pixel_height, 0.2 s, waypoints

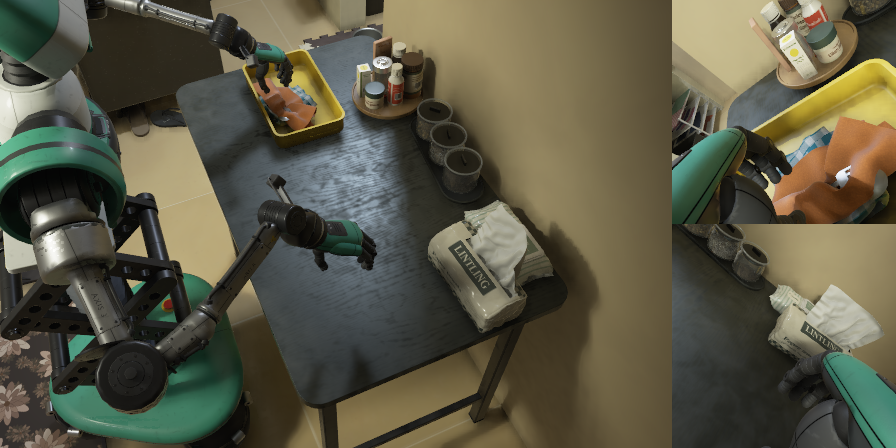R -11 991 686, 1 100 -1, 93 -1 36, 56, tips 15 12 124, 21 82 126, 4 82 125, -13 82 122, -28 85 109. L -179 1056 1276, 0 100 1, -85 1 -53, 36, tips 15 -23 124, 21 -75 126, 4 -74 125, -12 -74 121, -28 -76 109. Base. Camera 1127, -2 79 61, 100 2 0

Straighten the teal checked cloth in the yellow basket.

R341258136500500500499t500500500i500499500l500500500 L274091050501498500501t500502500i500502499m500500500r500500500l500500500 B500500500
